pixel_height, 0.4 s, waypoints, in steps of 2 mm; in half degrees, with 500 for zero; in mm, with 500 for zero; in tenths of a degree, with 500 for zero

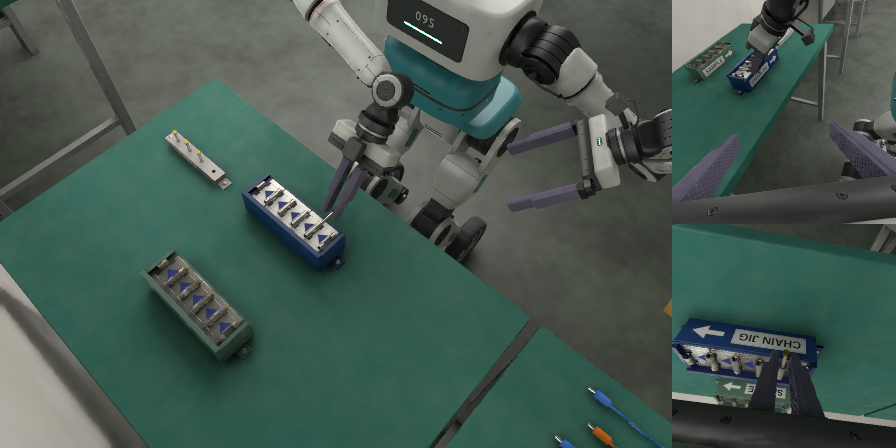R -12 869 558, -42 78 -46, 73 0 -68, 15. L 328 783 575, -78 61 11, 19 6 98, 128. Base. Camera 1790, -1 86 52, 100 1 0

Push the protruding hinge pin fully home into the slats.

R335204462495501506500 B500500500
